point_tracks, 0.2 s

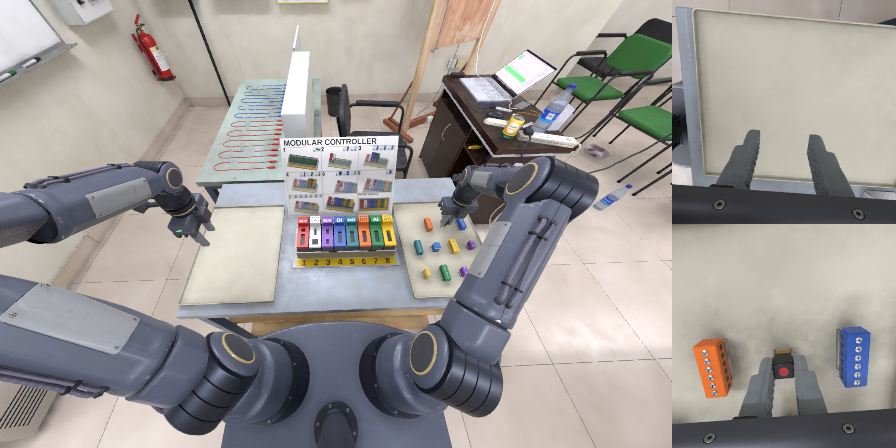R 422 -9 854, 0 58 82, 100 -3 2, 17. L -374 32 651, 0 58 81, -3 -81 58, 42. Base. Head -2 54. Camera 729, 0 -58 -81
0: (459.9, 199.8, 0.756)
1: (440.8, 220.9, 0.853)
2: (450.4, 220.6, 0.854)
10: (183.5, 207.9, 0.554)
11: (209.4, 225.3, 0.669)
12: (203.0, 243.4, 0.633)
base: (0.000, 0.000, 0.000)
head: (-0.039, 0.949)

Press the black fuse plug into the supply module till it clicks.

0: (464.7, 192.5, 0.725)
1: (446.6, 215.1, 0.823)
2: (451.9, 214.9, 0.823)
10: (183.4, 207.9, 0.553)
11: (209.3, 225.3, 0.669)
12: (202.9, 243.4, 0.633)
